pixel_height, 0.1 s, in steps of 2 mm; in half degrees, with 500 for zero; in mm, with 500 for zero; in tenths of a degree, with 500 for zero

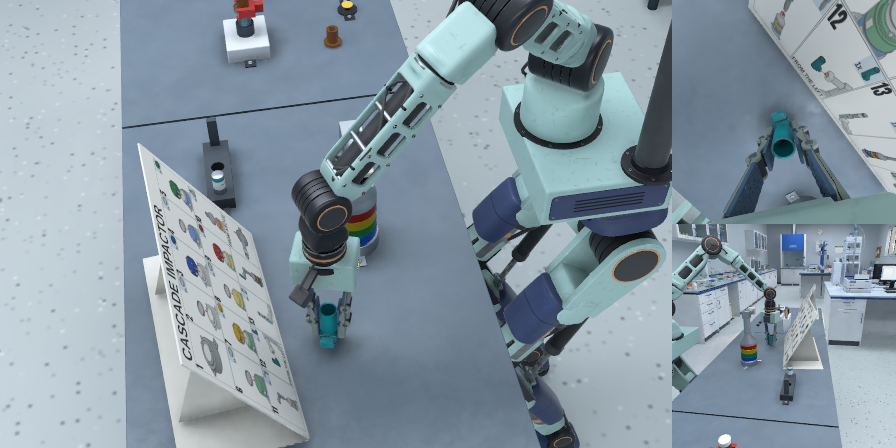R -52 1229 897, 0 100 1, -99 0 16, 27. Base. Camera 2068, -3 74 67, 100 3 0

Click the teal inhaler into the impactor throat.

R327306441500498500473 B500500500
